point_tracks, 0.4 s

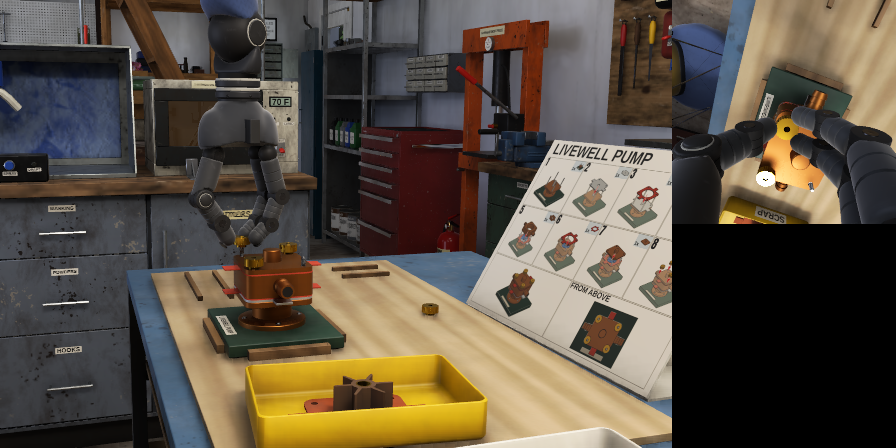R -133 9 1074, -1 99 16, 83 -8 54, 14, tips 0 -19 176, 15 17 178, -15 18 177. Base. Camera 331, 1 -99 -16
0: (237.4, 141.6, 1.055)
1: (227.2, 230.3, 1.065)
2: (249.2, 228.2, 1.084)
3: (0.000, -0.019, 0.176)
4: (0.015, 0.017, 0.178)
5: (-0.015, 0.018, 0.177)
base: (0.000, 0.000, 0.000)

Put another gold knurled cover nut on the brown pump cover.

0: (237.3, 144.2, 1.056)
1: (228.3, 232.6, 1.067)
2: (247.8, 230.8, 1.084)
3: (0.000, -0.016, 0.175)
4: (0.015, 0.016, 0.177)
5: (-0.015, 0.016, 0.177)
